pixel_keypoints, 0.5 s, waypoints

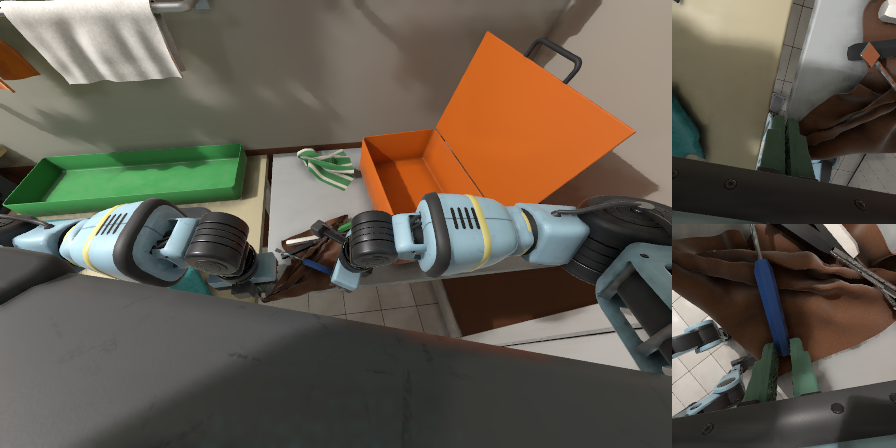R 3 114 529, -27 43 86, 31 -81 50, 14. L -168 141 498, 0 54 84, 99 -10 7, 2. Base. Head 9 57. Camera 1307, 0 -54 -84

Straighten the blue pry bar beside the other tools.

R532547502511577509513565495 L420559518439589514432590515 B500500500 E500500
